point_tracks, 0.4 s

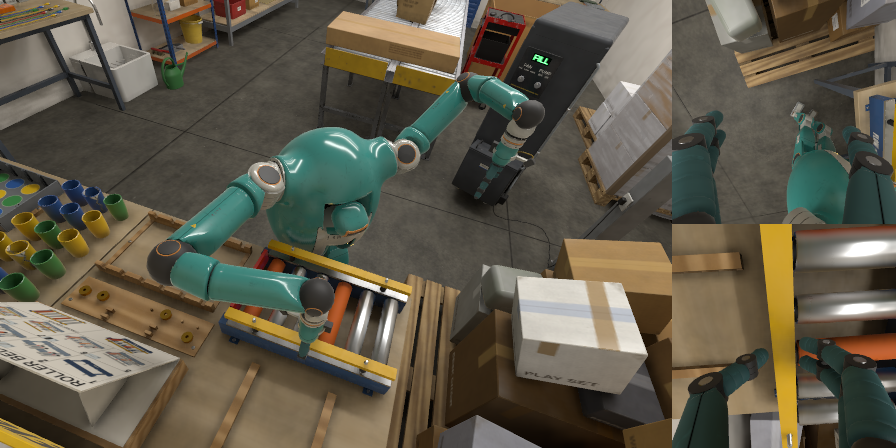R -66 293 802, -12 64 76, 31 -70 64, 33, tips 0 -26 145, 12 25 147, -12 24 146. L 475 -130 1005, -13 67 73, -59 54 -59, 126, tips 0 75 145, 12 -74 147, -12 -74 147. Base. Camera 930, 12 -67 -73
0: (311.8, 319.5, 0.711)
1: (304.7, 349.0, 0.785)
2: (312.5, 329.3, 0.819)
3: (0.000, -0.026, 0.145)
4: (0.012, 0.025, 0.147)
5: (-0.012, 0.024, 0.146)
10: (504.8, 150.1, 0.917)
11: (477.5, 193.0, 0.961)
12: (492.1, 171.5, 1.048)
13: (0.000, 0.075, 0.145)
14: (0.012, -0.074, 0.147)
15: (-0.012, -0.074, 0.147)
base: (0.000, 0.000, 0.000)

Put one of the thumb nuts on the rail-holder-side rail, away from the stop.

0: (313.3, 308.6, 0.673)
1: (305.7, 340.8, 0.747)
2: (313.9, 320.3, 0.781)
10: (504.8, 150.0, 0.917)
11: (477.6, 192.9, 0.961)
12: (492.1, 171.4, 1.048)
